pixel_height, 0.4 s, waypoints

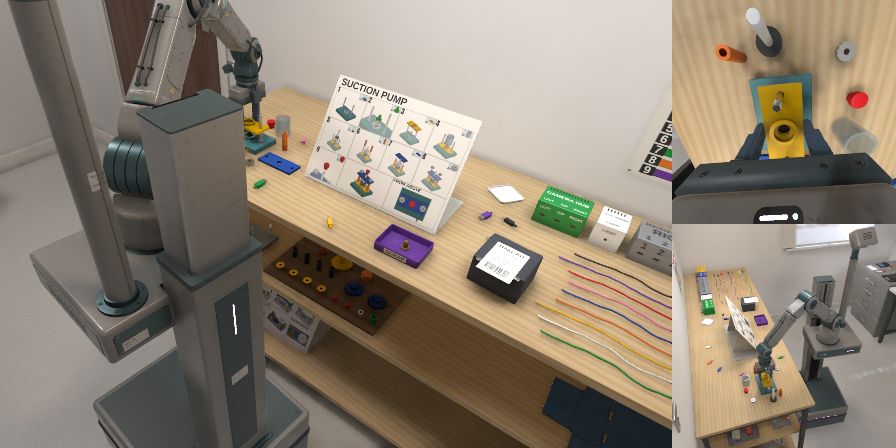R -225 680 1353, -1 100 -2, 59 2 81, 53. Base. Camera 751, 4 62 79, 100 -7 0

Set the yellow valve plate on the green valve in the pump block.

R248131039500500500490 B500500500
